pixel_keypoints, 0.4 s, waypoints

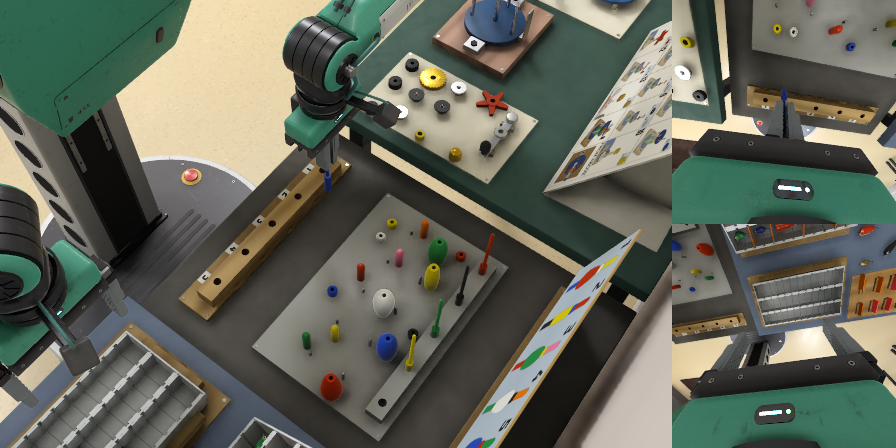R -262 124 791, 1 52 85, -61 68 -41, 110. L -13 -94 1130, 2 53 85, -61 68 -41, 4. Base. Camera 1797, -2 -53 -85

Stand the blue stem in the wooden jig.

R197602500284613500187758500 L482271523480362522489350520 B500500500
